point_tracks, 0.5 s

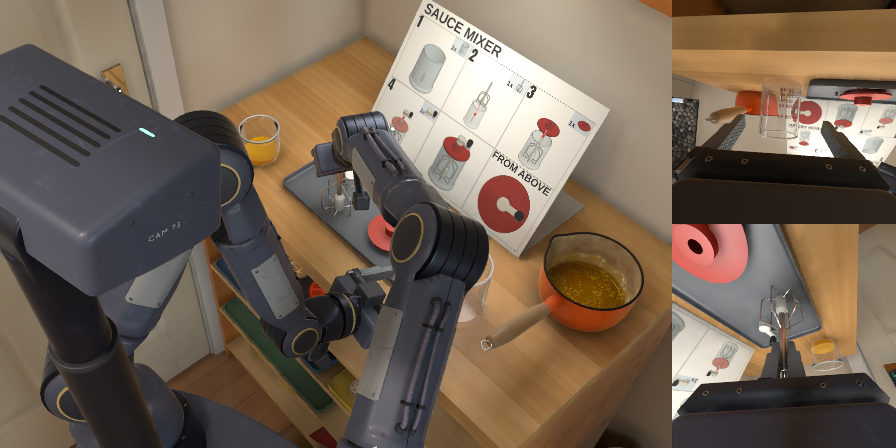R 4 -102 1350, -16 13 98, -96 21 -19, 9. L 114 118 1188, 80 -11 59, -51 -65 56, 110. Base. Camera 1065, 0 -65 -76
0: (349.4, 150.9, 1.233)
1: (345.1, 164.5, 1.353)
2: (329.5, 167.7, 1.347)
10: (347.7, 311.9, 1.117)
11: (385.4, 269.6, 1.224)
12: (431.8, 328.2, 1.152)
base: (0.000, 0.000, 0.000)

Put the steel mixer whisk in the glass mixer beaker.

0: (349.5, 135.6, 1.206)
1: (344.3, 150.8, 1.326)
2: (329.9, 153.7, 1.321)
10: (347.8, 311.9, 1.117)
11: (385.4, 269.6, 1.224)
12: (431.8, 328.3, 1.152)
base: (0.000, 0.000, -0.001)
